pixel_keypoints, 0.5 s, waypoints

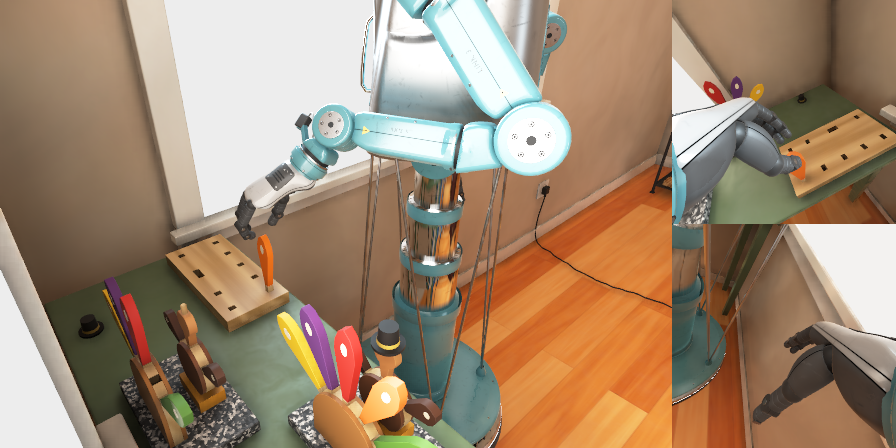R 312 -76 1397, 2 86 50, -100 -1 5, 96, tips 15 -12 123, 21 106 124, 4 106 125. L -132 0 831, -24 64 73, 78 -33 54, 32, tips 15 -23 125, 21 -70 126, 4 -71 126. Base. Camera 1336, -2 -86 -50

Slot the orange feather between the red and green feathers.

R608403500 L437436509436501505416513513t500493500i500505500m500506500 B500500500
